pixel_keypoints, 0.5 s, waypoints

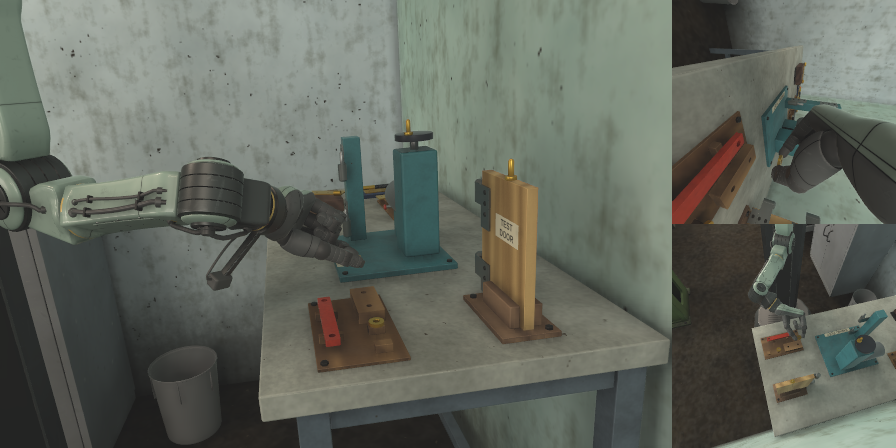R 22 47 756, 85 44 28, -17 -29 94, 7, tips 20 38 149, 21 75 150, 8 53 80, -13 49 72. Camera 339, -8 -96 -27

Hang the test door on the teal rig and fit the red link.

R438443689493483720488479705t500505499i500495499m500500500r500500500
